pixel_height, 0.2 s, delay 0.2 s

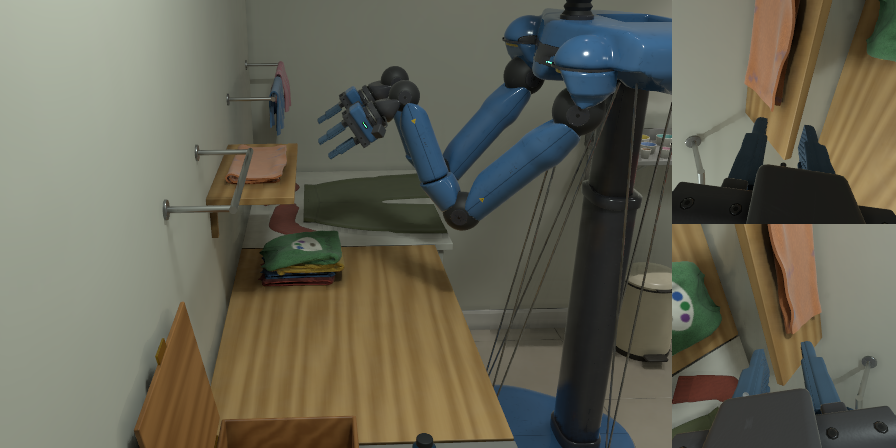R -30 468 1851, -83 55 -3, -55 -83 -2, 34. L -23 469 1643, -83 56 -2, 55 83 2, 34. Base. Camera 901, 0 38 92, 100 1 0

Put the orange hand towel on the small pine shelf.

R333123437500501499500 L336145436500500500500 B500500500
